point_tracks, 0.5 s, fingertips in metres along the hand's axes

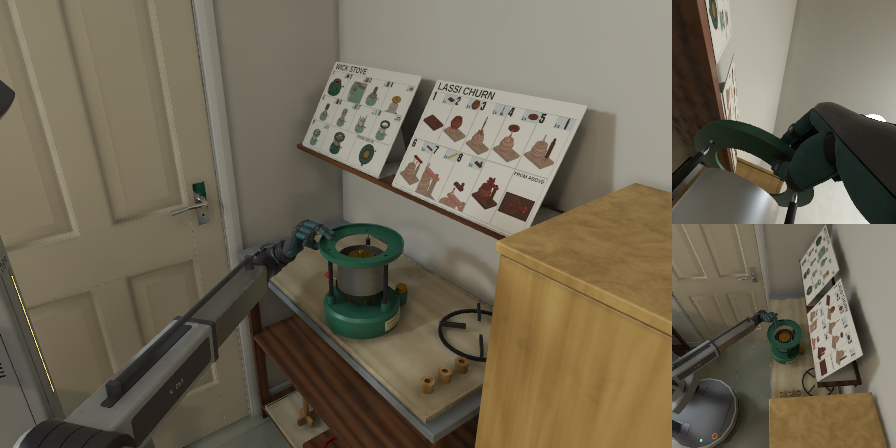R -17 37 1327, 88 16 -45, -4 -91 -40, 1, tips 15 39 121, 23 59 122, 6 52 123, -8 29 64, -17 31 56. Base. Camera 845, -3 -90 -43
0: (291.0, 229.3, 1.381)
1: (328.8, 240.5, 1.332)
2: (328.5, 233.3, 1.323)
3 thumb: (0.015, 0.039, 0.121)
4 index: (0.023, 0.059, 0.122)
5 middle: (0.006, 0.052, 0.123)
6 ring: (-0.008, 0.029, 0.064)
7 little: (-0.017, 0.031, 0.056)
base: (0.000, 0.000, 0.000)

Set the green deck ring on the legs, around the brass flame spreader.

0: (291.8, 232.3, 1.389)
1: (328.9, 243.4, 1.336)
2: (328.5, 236.7, 1.328)
3 thumb: (0.018, 0.069, 0.105)
4 index: (0.022, 0.050, 0.120)
5 middle: (0.004, 0.034, 0.112)
6 ring: (-0.008, 0.029, 0.063)
7 little: (-0.017, 0.031, 0.057)
